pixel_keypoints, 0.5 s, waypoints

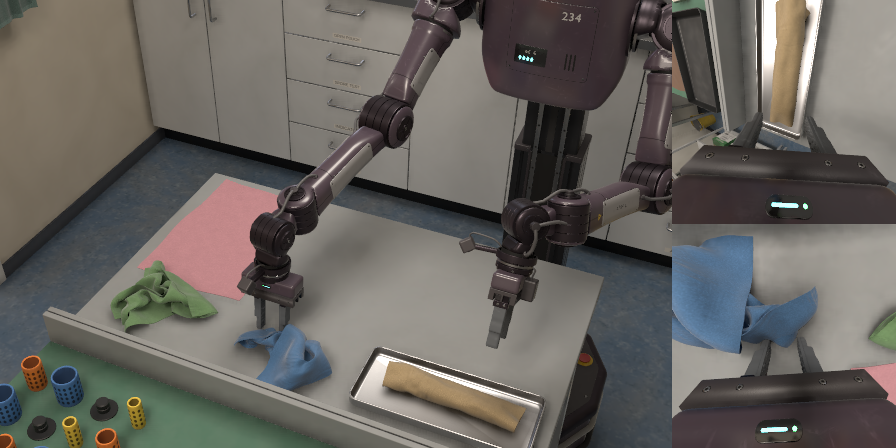R -125 197 1702, -4 86 52, -91 -24 33, 38. L 281 194 1517, -19 96 21, 38 -13 92, 60. Base. Camera 2069, -1 -78 -62

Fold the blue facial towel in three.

R436575501449657500423644501 L675567500664656500654673500 B500500500
